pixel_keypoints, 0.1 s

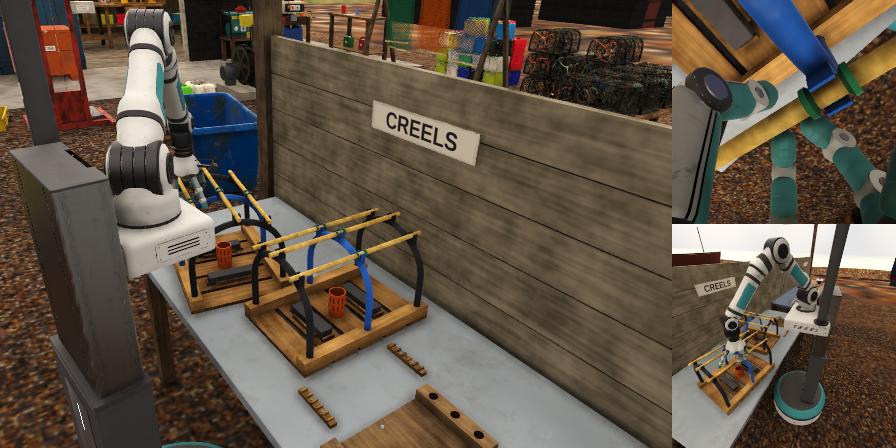R -488 -86 1677, -3 90 44, -91 16 -39, 24, tips 0 -20 146, 103 -33 137, 12 16 146, -12 16 146, -105 -34 136. Base. Camera 967, 3 -89 -45

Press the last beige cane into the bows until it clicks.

R349404497359454498346457498t500500500i508497494m501500500r500499500l494497494 B500500500
